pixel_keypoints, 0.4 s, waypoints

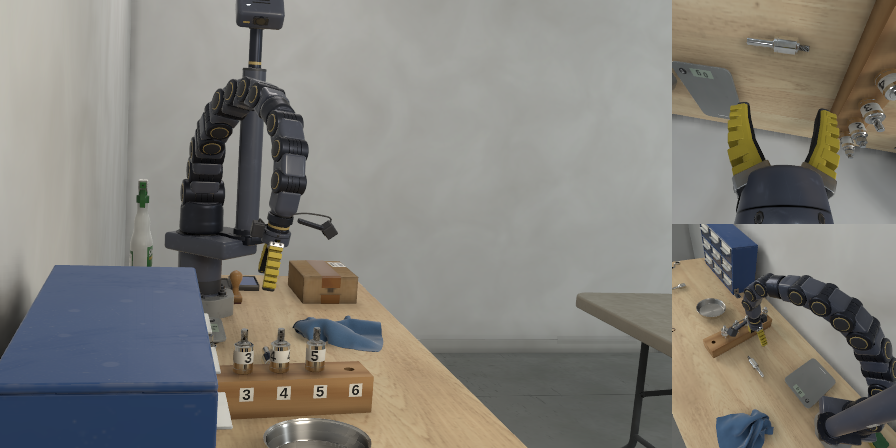R -123 91 1498, -24 94 26, 16 30 -94, 64. Camera 510, 6 -99 -15

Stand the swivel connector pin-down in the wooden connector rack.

R455511497448584507428607514
